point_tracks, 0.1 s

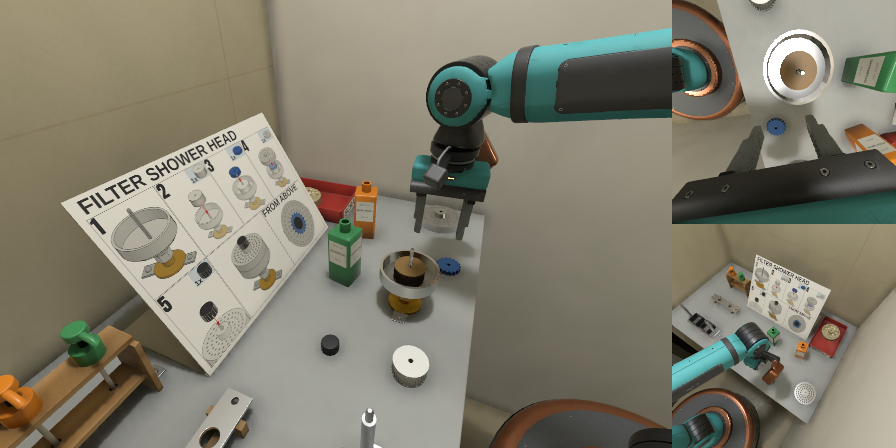R 178 7 571, 1 83 56, -95 -17 28, 59. Camera 458, -1 -83 -56
0: (450.7, 162.4, 0.504)
1: (461.8, 231.0, 0.560)
2: (414.9, 223.0, 0.582)

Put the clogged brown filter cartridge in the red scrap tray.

0: (434.9, 161.0, 0.472)
1: (447.3, 229.9, 0.537)
2: (398.9, 229.7, 0.539)
